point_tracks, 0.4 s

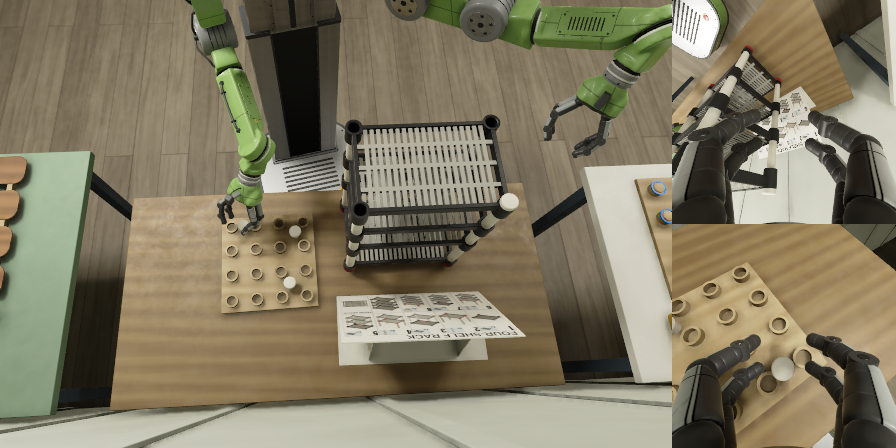R -284 -3 1244, -32 76 56, -87 -47 14, 50, tips 18 -33 146, 18 33 147, -18 33 147, -18 -33 147. L 507 -185 955, -30 65 70, 80 57 -18, 52, tips 18 34 147, 18 -34 147, -18 -34 147, -18 34 147. Base. Camera 1266, 2 -33 -94
0: (245.3, 188.3, 1.177)
1: (247.0, 227.6, 1.239)
2: (226.6, 216.3, 1.249)
3: (0.018, -0.033, 0.146)
4: (0.018, 0.033, 0.147)
5: (-0.018, 0.033, 0.147)
6: (-0.018, -0.033, 0.147)
10: (603.7, 92.8, 0.871)
11: (578.7, 148.1, 0.948)
12: (549.5, 130.9, 0.961)
13: (0.018, 0.034, 0.147)
14: (0.018, -0.034, 0.147)
15: (-0.018, -0.034, 0.147)
16: (-0.018, 0.034, 0.147)
base: (0.000, 0.000, 0.000)

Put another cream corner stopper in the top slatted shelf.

0: (245.5, 188.9, 1.179)
1: (247.2, 228.1, 1.241)
2: (227.1, 216.9, 1.251)
3: (0.019, -0.033, 0.146)
4: (0.018, 0.031, 0.147)
6: (-0.018, -0.032, 0.147)
10: (603.6, 92.6, 0.871)
11: (578.7, 147.9, 0.948)
12: (549.4, 130.7, 0.961)
15: (-0.018, -0.034, 0.146)
16: (-0.018, 0.034, 0.146)
